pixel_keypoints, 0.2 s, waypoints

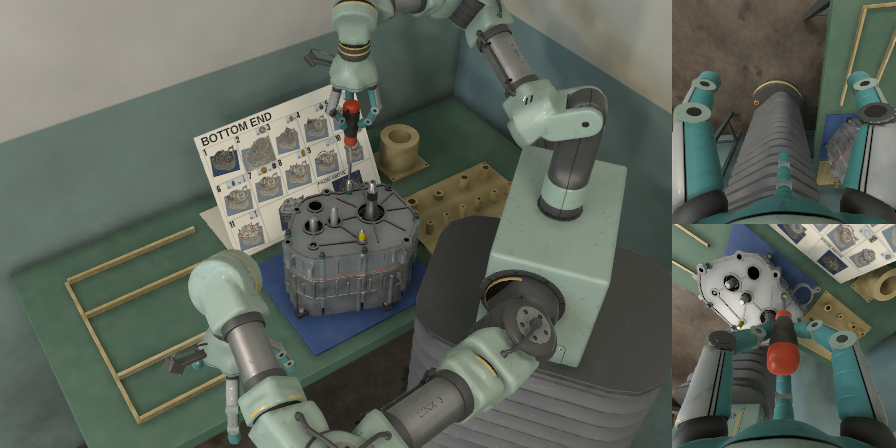R 33 -209 1519, 0 71 70, 80 -41 43, 26, tips 0 -22 147, 20 10 147, -17 9 146. L -143 245 1151, -1 71 71, -85 -37 37, 142, tips 0 82 146, 71 -41 147, -71 -41 147. Base. Camera 1295, 0 -71 -70

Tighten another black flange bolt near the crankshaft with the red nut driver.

R516265500507342507522342494t501513495i486487492m505495497 L398669500t500500500i500500500m500500500 B500500500
